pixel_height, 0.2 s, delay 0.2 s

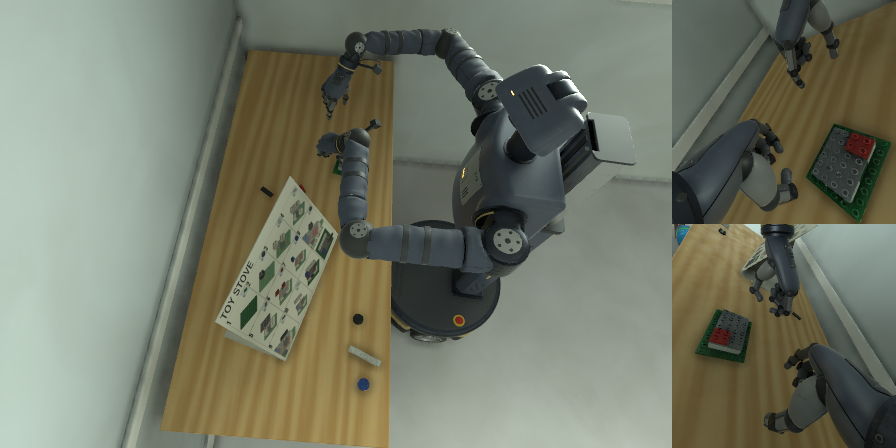R 43 1084 968, 0 100 0, -62 0 -78, 49, tips 15 3 124, 15 90 125, 6 44 74, -10 40 66, -21 39 60. L 30 1100 781, 0 100 0, 70 0 -71, 13, tips 17 -27 106, 17 -67 107, 6 -43 74, -10 -41 66, -21 -40 59. Base. Camera 1186, 3 90 43, 100 -4 0

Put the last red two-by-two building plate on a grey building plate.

R336108102500500500499t500501500i500500500m500500500r500500500l500500500 L316166078499439500501t500500500i500500500m500500500r500500500l500500501
